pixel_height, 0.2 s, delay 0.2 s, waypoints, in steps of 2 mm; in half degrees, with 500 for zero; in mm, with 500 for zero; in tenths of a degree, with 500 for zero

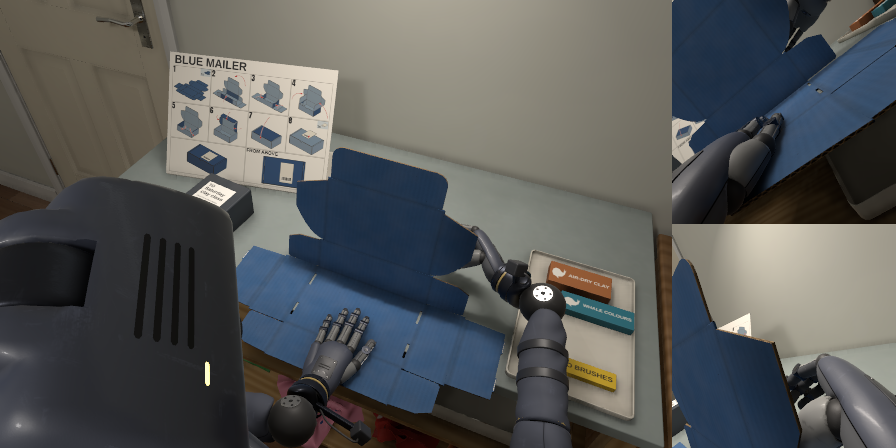R 203 696 664, -87 37 33, 22 -31 93, 34, tips 15 25 125, 21 75 126, 4 74 125, -12 74 122, -27 76 109. L 28 856 493, 18 89 42, -34 45 -82, 30, tips 54 -104 74, 27 -144 96, 4 -154 102, -18 -145 97, -40 -123 85. Base. Camera 1601, 1 69 72, 100 -1 0

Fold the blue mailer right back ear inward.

R465263427496510507486t500505500i500490500m500491500r500489500l500490500 L344370367495501503485t502500501i500504505m500506507r501504505l501500500 B500500500
